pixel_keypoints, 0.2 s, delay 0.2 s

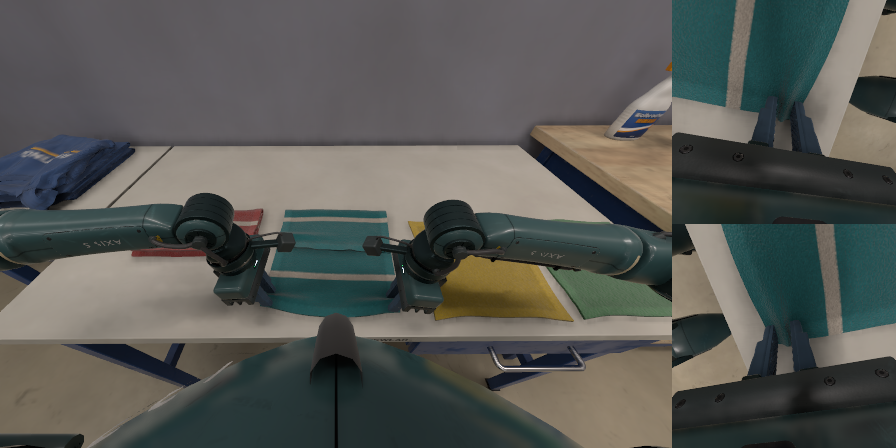R 113 149 440, -18 68 71, 3 -72 70, 16. L -137 141 448, 18 69 70, -4 72 -70, 17. Base. Head 0 46. Camera 1255, 0 -70 -72

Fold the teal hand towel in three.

R583560516557620519555600506 L404549517429611519433592505 B500500500 E500500
